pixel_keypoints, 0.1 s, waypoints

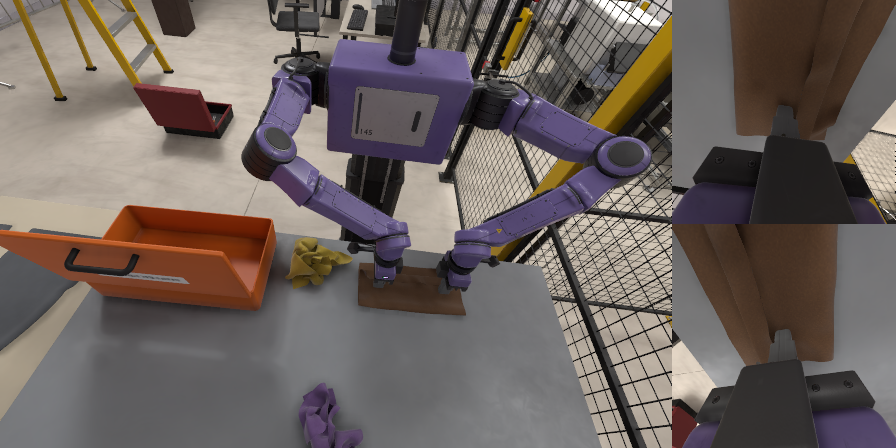R 122 169 881, -5 66 75, -8 74 -66, 0. L 309 186 878, -5 66 75, 9 -74 66, 0. Base. Camera 1657, 4 -62 -78

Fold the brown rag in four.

R548544511541576510541585510 L620553513605585511606594511 B500500500
